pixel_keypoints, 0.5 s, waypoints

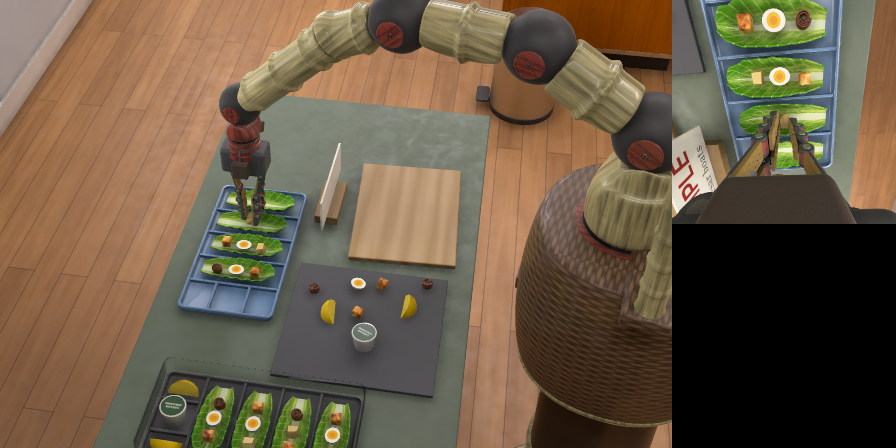R -178 -26 2078, 1 73 69, -98 -13 16, 15. Base. Camera 2316, -1 -73 -69

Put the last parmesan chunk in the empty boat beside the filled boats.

R410417502422484502408481502 B501501500
